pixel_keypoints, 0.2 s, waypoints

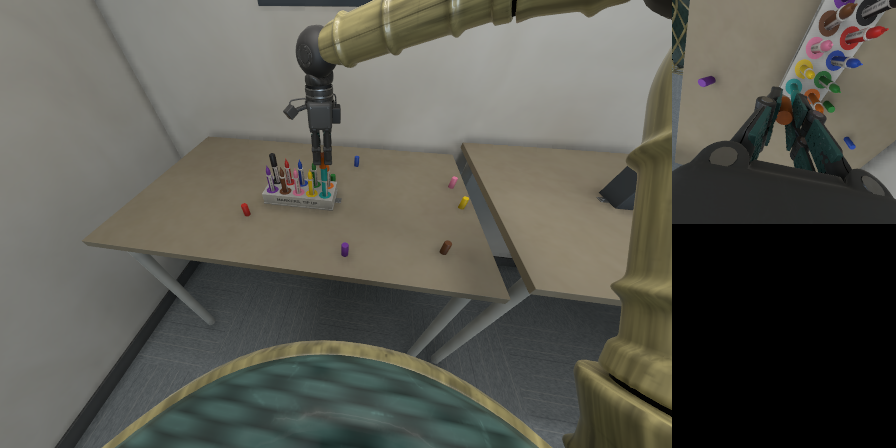R -37 -188 623, 0 70 72, -3 -72 70, 17. Base. Camera 518, 0 -69 -72

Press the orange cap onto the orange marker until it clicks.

R486321568488389570489384551 B500500500
